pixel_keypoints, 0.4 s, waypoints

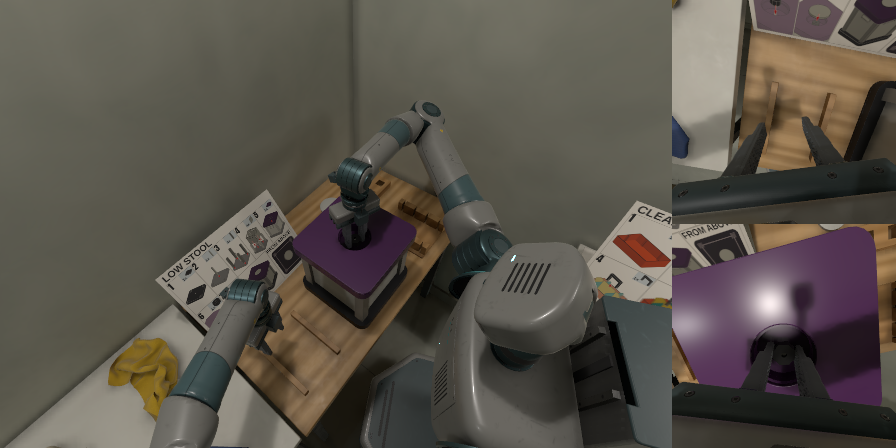R 56 47 952, 5 62 79, 88 -40 26, 34. L -172 314 881, 5 62 78, 34 -75 57, 60. Base. Camera 1018, -5 -62 -79

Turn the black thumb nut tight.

R517483500515521511521524489 L427644500
